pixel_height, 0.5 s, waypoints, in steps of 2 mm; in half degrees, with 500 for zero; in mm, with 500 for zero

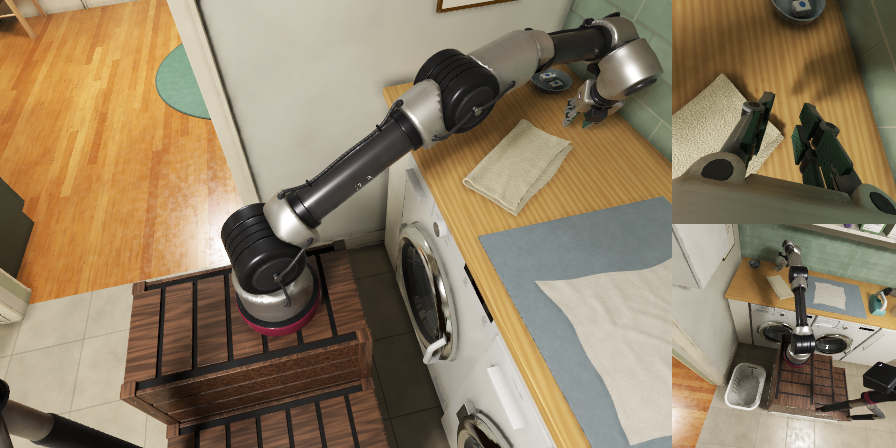R 569 659 823, 14 84 53, 97 0 -26, 34. Camera 1639, -5 79 61, 100 6 0

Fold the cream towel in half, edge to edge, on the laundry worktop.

R570129467501504500500
